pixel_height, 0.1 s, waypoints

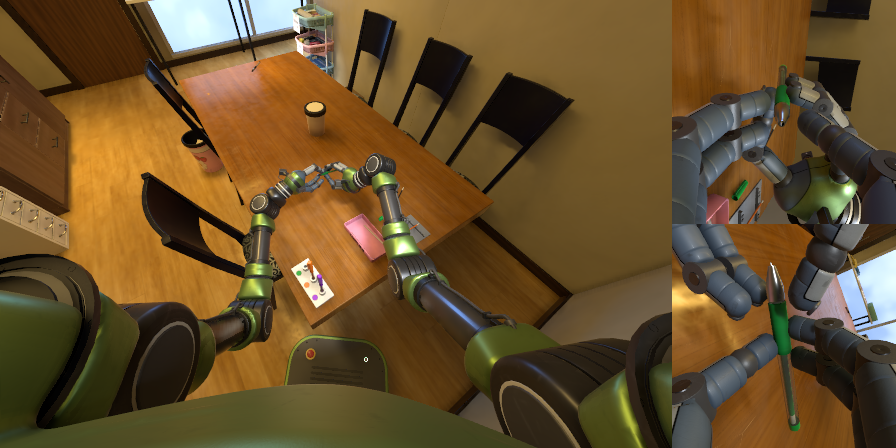R -32 618 631, -75 28 60, 5 -88 47, 5, tips 0 -12 145, 12 10 146, -12 10 146. L -61 604 603, 68 35 65, 31 -93 18, 18, tips 0 18 146, 12 -17 146, -12 -17 146. Base. Camera 741, 0 84 54, 100 0 0

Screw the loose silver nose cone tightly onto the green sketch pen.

R327172123500500500495t500514494i500485493m500488495 L319175136501501502499t500498500i500502500m500502500 B500500500
